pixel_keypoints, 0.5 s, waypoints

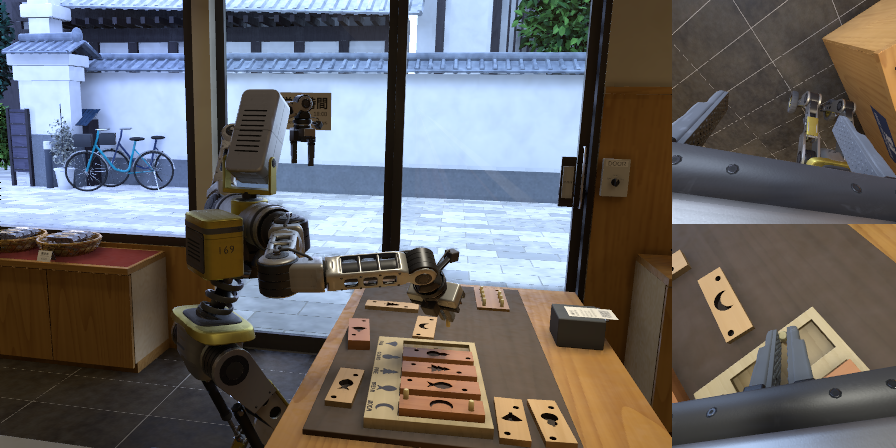R 253 207 1346, 39 58 71, 82 12 -55, 8. L -124 -230 2171, -2 98 19, 55 17 -82, 110. Base. Camera 1403, 2 -98 -19

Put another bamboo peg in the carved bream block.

R560635352575677361583680363 L466356500 B500500500
